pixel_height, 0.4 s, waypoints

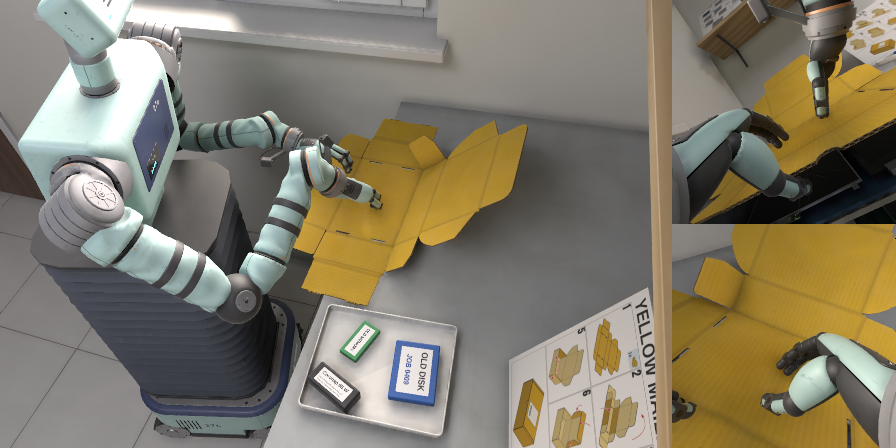R -26 928 870, 6 85 52, 90 18 -39, 35, tips 13 16 104, 18 63 105, 4 64 105. L -86 938 960, 52 77 -37, -79 60 12, 53, tips 12 -6 104, 18 -71 105, 3 -71 105. Base. Camera 952, -7 76 65, 100 9 0

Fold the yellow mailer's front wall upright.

R363198016501500502508t500500500i500500500m497515503 L343168039498512538486t501497500i500500500m500500500 B500500500
